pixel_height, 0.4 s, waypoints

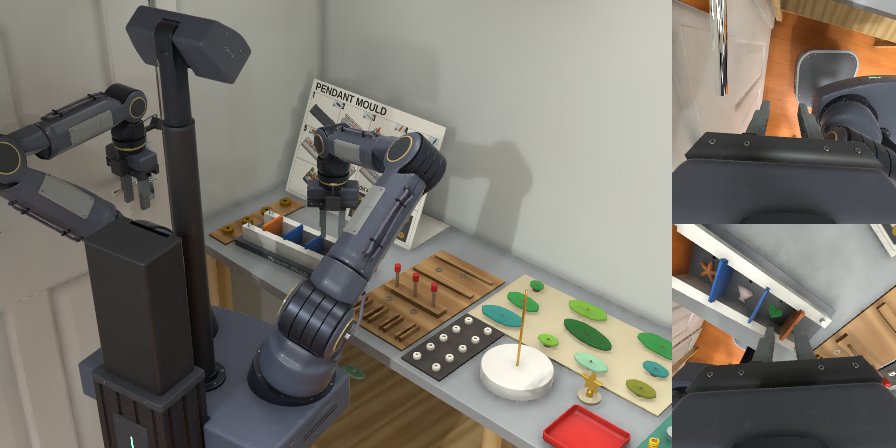R -11 1139 1841, -2 100 -3, 100 2 -1, 27. L -423 1023 1784, 0 100 0, 79 0 -62, 40. Camera 1236, 0 52 85, 100 0 0

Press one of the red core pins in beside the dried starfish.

R371242103502546497500 L136199214500500500501
